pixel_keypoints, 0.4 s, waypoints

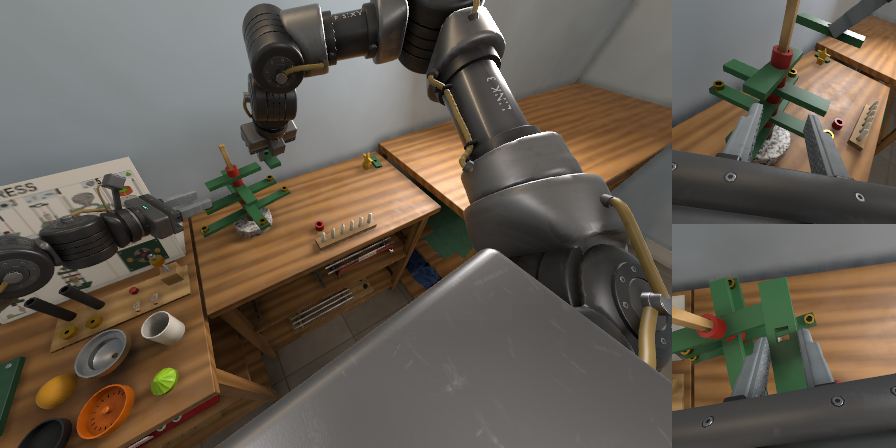R -178 -184 585, -32 18 93, 82 -44 37, 29. L -334 -58 543, 49 -42 76, 86 40 -33, 43. Camera 592, 0 -65 -76

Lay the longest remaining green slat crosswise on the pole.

R392316376388374397403365396 L306493500
